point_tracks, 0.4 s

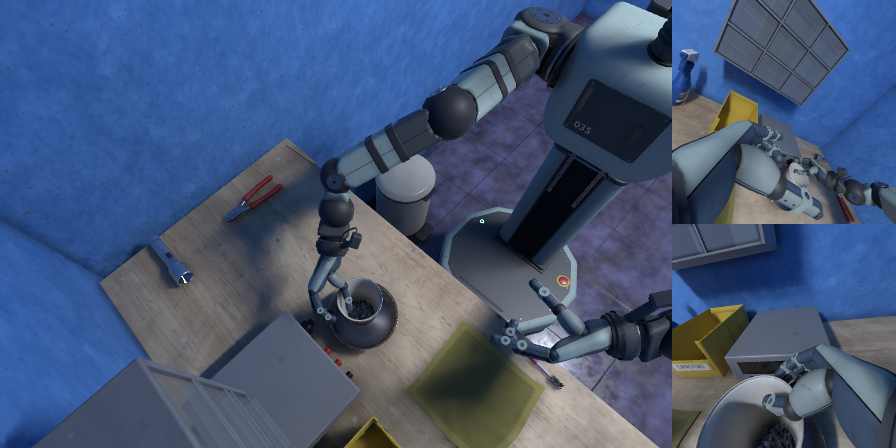R 8 174 801, 50 85 16, -86 51 -4, 24, tips 12 21 104, 17 58 105, 4 58 105, -11 58 102. L 262 128 581, -73 -50 46, 62 -77 14, 69, tips 13 10 103, 15 -89 104, 3 -53 95, -10 -59 99. Camera 896, -9 -46 -88
0: (307.9, 259.8, 0.782)
1: (348.3, 304.3, 0.801)
2: (329.3, 315.9, 0.800)
3: (0.012, 0.021, 0.104)
4: (0.017, 0.058, 0.105)
5: (0.004, 0.058, 0.105)
6: (-0.011, 0.058, 0.102)
10: (602.2, 366.7, 0.526)
11: (532.8, 287.1, 0.588)
12: (498.8, 336.5, 0.575)
13: (0.013, 0.010, 0.103)
14: (0.015, -0.089, 0.104)
15: (0.003, -0.053, 0.095)
16: (-0.010, -0.059, 0.099)

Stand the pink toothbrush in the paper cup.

0: (307.9, 259.8, 0.781)
1: (348.4, 304.3, 0.801)
2: (329.3, 315.9, 0.800)
3: (0.012, 0.021, 0.105)
4: (0.017, 0.057, 0.105)
5: (0.004, 0.057, 0.105)
10: (602.2, 366.7, 0.526)
11: (531.4, 289.2, 0.587)
12: (500.4, 334.2, 0.575)
14: (0.013, -0.089, 0.104)
15: (0.005, -0.036, 0.063)
16: (-0.008, -0.034, 0.057)
